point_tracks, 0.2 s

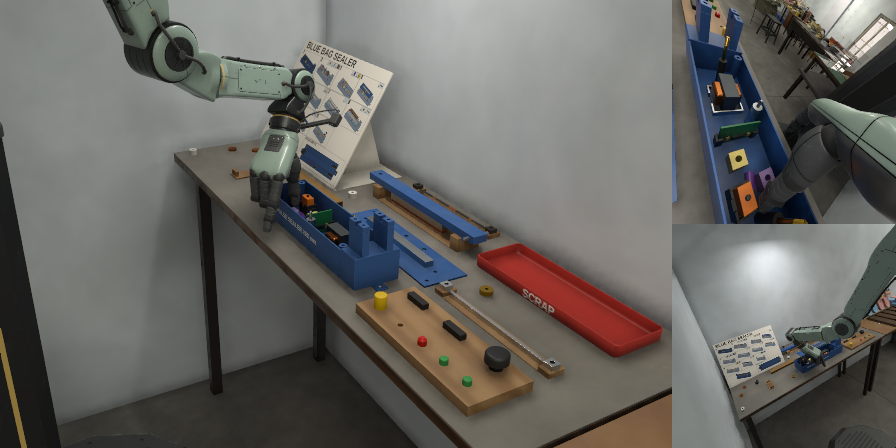R -113 -25 1497, 0 90 43, -36 40 -84, 80, tips 20 -12 148, 19 123 149, 8 52 89, -14 48 80. Base. Camera 671, 2 -90 -43
0: (278.4, 155.7, 1.445)
1: (290.2, 201.4, 1.539)
2: (269.8, 220.4, 1.455)
3: (0.020, -0.012, 0.148)
4: (0.019, 0.123, 0.149)
5: (0.008, 0.052, 0.089)
6: (-0.014, 0.048, 0.080)
base: (0.000, 0.000, 0.000)

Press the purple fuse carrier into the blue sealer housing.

0: (278.1, 158.2, 1.450)
1: (290.2, 203.2, 1.546)
2: (269.1, 223.1, 1.458)
3: (0.018, -0.015, 0.146)
4: (0.019, 0.125, 0.148)
6: (-0.014, 0.049, 0.079)
